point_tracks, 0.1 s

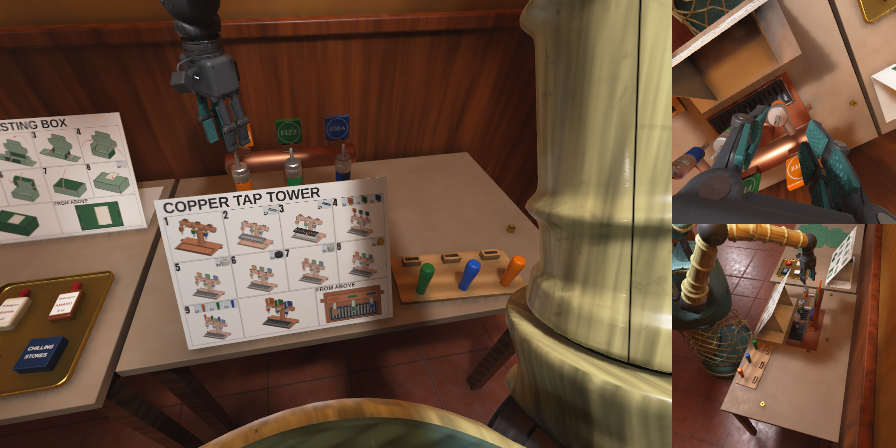R -220 -179 612, 0 72 69, -81 -41 42, 50. Base. Camera 1321, 0 -72 -69
0: (209.1, 70.4, 0.529)
1: (237.7, 139.1, 0.598)
2: (214.9, 129.0, 0.627)
base: (0.000, 0.000, 0.000)

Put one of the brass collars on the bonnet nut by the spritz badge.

0: (195.0, 71.3, 0.542)
1: (224.4, 136.8, 0.615)
2: (203.8, 130.6, 0.635)
